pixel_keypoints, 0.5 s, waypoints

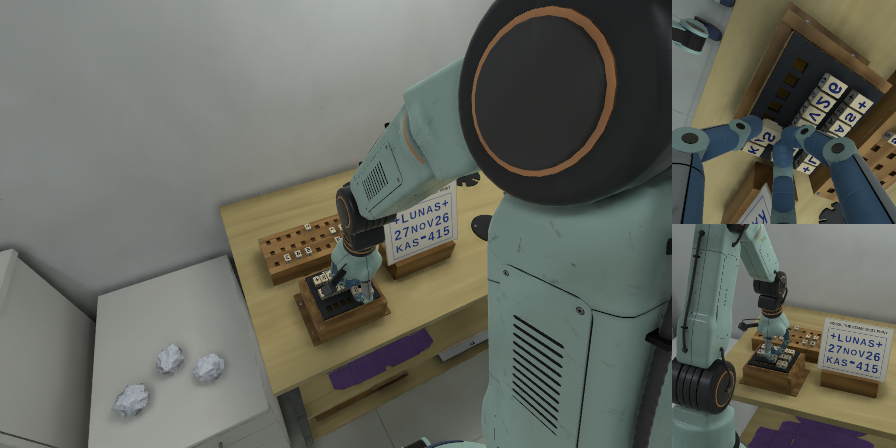R 35 127 685, -4 62 79, -41 -73 55, 12, tips 0 -29 146, 6 2 146, -6 2 147. Base. Camera 705, 0 -69 -73

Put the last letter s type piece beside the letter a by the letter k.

R520545511518596513514584504t500508498i489495493m511495493 B500500500
